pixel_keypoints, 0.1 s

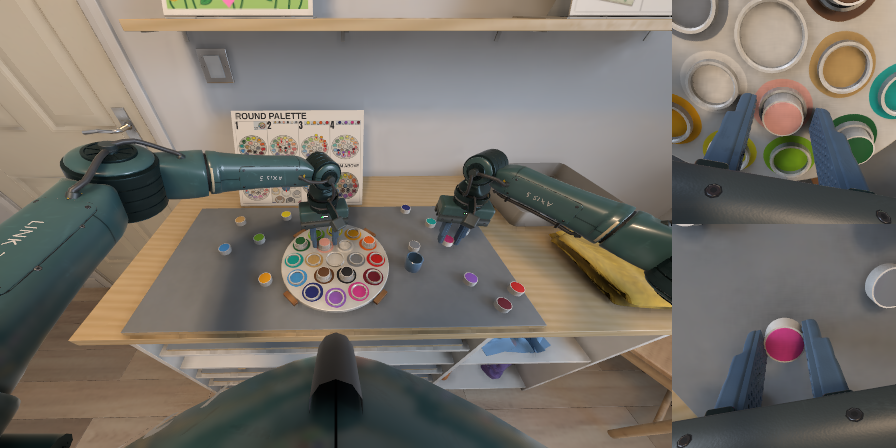R 298 39 592, 0 73 68, -99 -12 12, 28. L -30 45 594, -1 73 68, -98 11 -14, 42. Base. Head 0 43. Camera 1308, 0 -73 -68

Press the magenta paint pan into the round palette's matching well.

R625461458612519466604518460 L486471502475526500500522502 E499500
